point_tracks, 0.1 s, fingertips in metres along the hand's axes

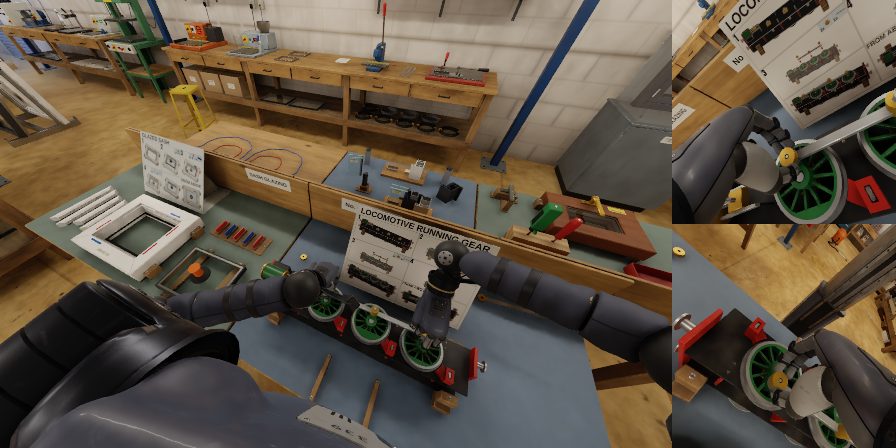R 234 278 573, 1 66 75, -35 70 -62, 17, tips 15 31 124, 24 62 125, 5 63 124, -10 40 62, -21 39 55. L -20 191 654, -1 67 74, -34 70 -63, 18, tips 16 -29 124, 24 -63 125, 6 -63 124, -10 -40 64, -21 -39 58. Base. Camera 770, 0 -67 -74
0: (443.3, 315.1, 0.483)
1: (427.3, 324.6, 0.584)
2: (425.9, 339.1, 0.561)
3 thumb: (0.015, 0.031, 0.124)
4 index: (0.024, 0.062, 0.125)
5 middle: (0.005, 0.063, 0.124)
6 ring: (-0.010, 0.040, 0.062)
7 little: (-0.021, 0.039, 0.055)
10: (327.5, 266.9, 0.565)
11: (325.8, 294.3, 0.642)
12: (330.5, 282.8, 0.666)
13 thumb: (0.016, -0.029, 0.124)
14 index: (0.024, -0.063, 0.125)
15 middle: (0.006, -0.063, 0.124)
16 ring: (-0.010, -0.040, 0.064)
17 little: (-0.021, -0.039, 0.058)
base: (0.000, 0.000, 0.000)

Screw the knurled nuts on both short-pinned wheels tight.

0: (443.5, 315.2, 0.483)
1: (428.9, 328.7, 0.577)
2: (424.4, 335.2, 0.567)
3 thumb: (0.018, 0.054, 0.116)
4 index: (0.022, 0.051, 0.121)
5 middle: (0.005, 0.055, 0.121)
6 ring: (-0.010, 0.040, 0.059)
7 little: (-0.021, 0.039, 0.053)
10: (327.0, 266.8, 0.564)
11: (324.9, 290.9, 0.648)
12: (330.7, 285.6, 0.659)
13 thumb: (0.015, -0.041, 0.122)
14 index: (0.023, -0.059, 0.123)
15 middle: (0.006, -0.061, 0.124)
16 ring: (-0.010, -0.040, 0.061)
17 little: (-0.020, -0.040, 0.055)
